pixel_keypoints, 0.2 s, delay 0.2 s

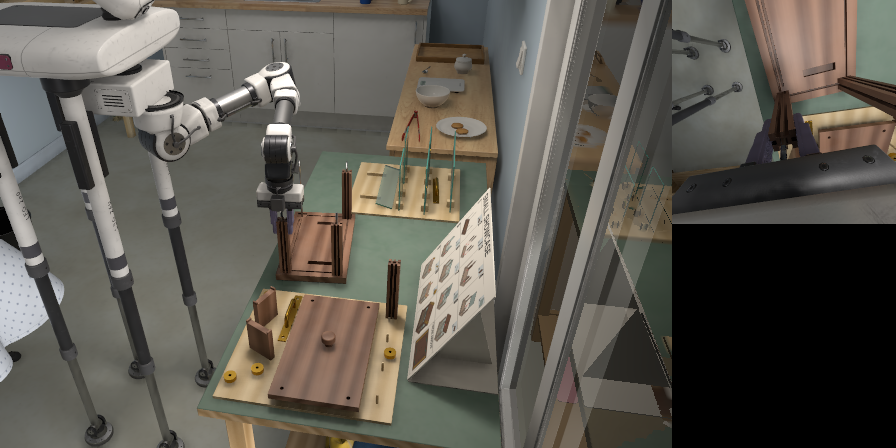R -136 11 1460, 1 84 54, 99 5 -10, 28. Base. Camera 965, -1 -84 -55

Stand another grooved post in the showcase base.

R443446502442506501451508502 B500500500
